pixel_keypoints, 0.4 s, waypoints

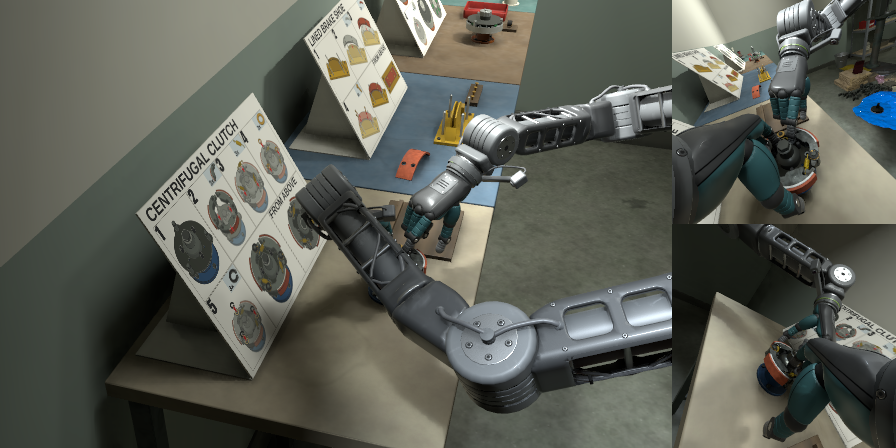R 150 45 1302, -24 87 43, -74 12 -66, 51, tips 15 1 124, 15 92 125, 6 44 74, -10 40 66. L 80 72 1242, 26 85 47, -25 52 -81, 52, tips 15 -1 124, 15 -92 125, 6 -43 74, -10 -40 66. Base. Camera 802, 1 -84 -55

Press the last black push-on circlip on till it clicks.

R606446499599534499571543500t500500500i500500500m500500500r500500500 L530468499543579501551545497t500500500i500501500m500500500r500500500 B500500500
